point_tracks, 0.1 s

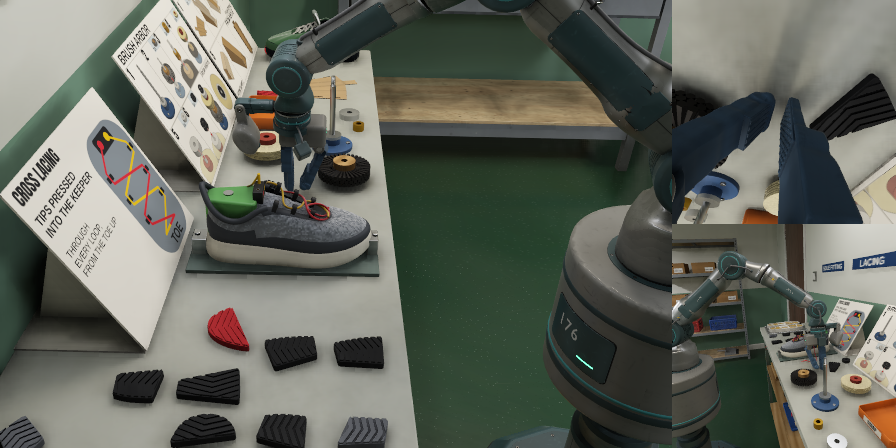R -80 -77 1283, -3 73 69, -100 -3 -1, 11. Base. Camera 1502, 2 -84 -54
0: (292.0, 131.3, 1.201)
1: (301.0, 183.0, 1.283)
2: (284.8, 182.6, 1.283)
base: (0.000, 0.000, 0.000)

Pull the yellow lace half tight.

0: (291.9, 129.9, 1.200)
1: (300.9, 181.8, 1.282)
2: (284.7, 181.3, 1.282)
